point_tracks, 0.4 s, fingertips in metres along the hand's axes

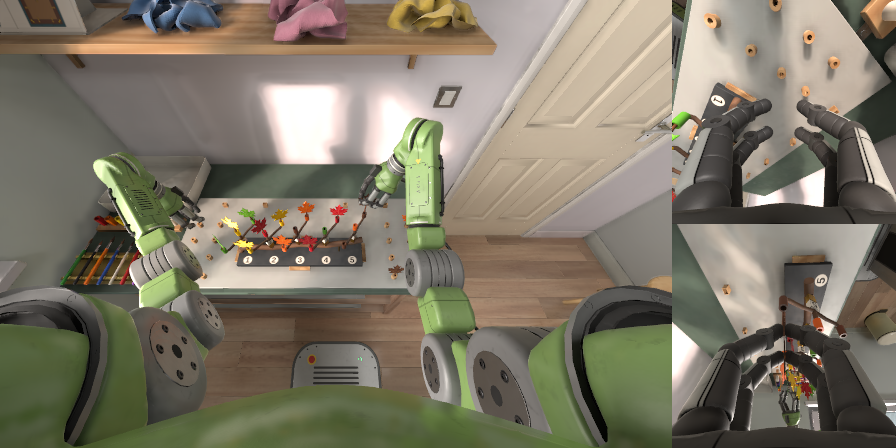R 98 -77 716, -41 49 77, 0 84 -54, 0, tips 18 -6 146, 18 7 146, -18 7 146, -18 -6 146. L -495 -24 783, 17 43 89, -59 -68 44, 27, tips 19 21 147, 18 -22 147, -18 -21 147, -18 21 147. Base. Head 0 57. Camera 1629, 0 -54 -84
0: (388.1, 174.1, 0.624)
1: (365.6, 196.5, 0.721)
2: (366.0, 201.4, 0.710)
3 thumb: (0.018, -0.006, 0.146)
4 index: (0.018, 0.007, 0.146)
5 middle: (-0.018, 0.007, 0.146)
6 ring: (-0.018, -0.006, 0.146)
10: (164.3, 197.9, 0.676)
11: (191.2, 211.6, 0.793)
12: (195.4, 220.6, 0.772)
13 thumb: (0.019, 0.021, 0.147)
14 index: (0.018, -0.022, 0.147)
15 middle: (-0.018, -0.021, 0.147)
16 ring: (-0.018, 0.021, 0.147)
base: (0.000, 0.000, 0.000)
head: (0.000, 0.995)

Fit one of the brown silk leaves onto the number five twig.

0: (384.6, 177.5, 0.636)
1: (364.3, 199.5, 0.735)
2: (364.7, 204.4, 0.724)
3 thumb: (0.018, 0.000, 0.143)
4 index: (0.018, -0.002, 0.143)
5 middle: (-0.018, -0.003, 0.141)
6 ring: (-0.018, 0.004, 0.141)
10: (164.5, 197.8, 0.676)
11: (191.3, 211.5, 0.793)
12: (195.5, 220.6, 0.773)
16 ring: (-0.018, 0.022, 0.147)
head: (-0.001, 0.996)
